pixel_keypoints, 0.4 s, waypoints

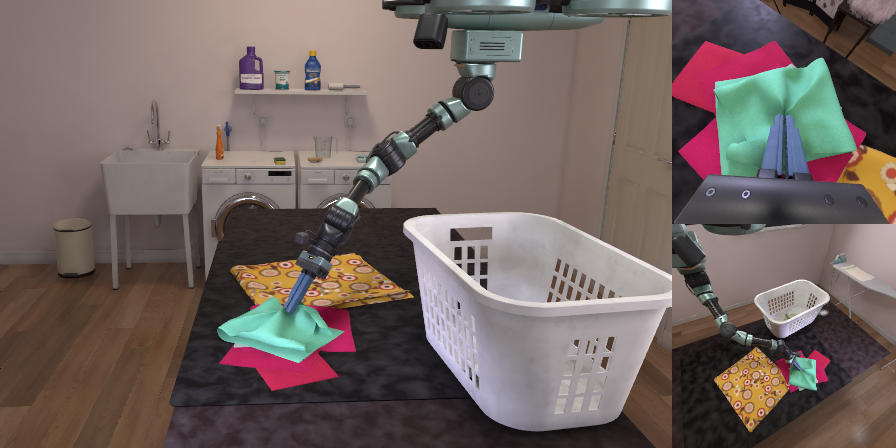R -110 199 1559, -48 86 -18, -66 -21 72, 3. Camera 1629, 2 -96 -27

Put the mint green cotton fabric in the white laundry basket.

R478502484456570482449565486
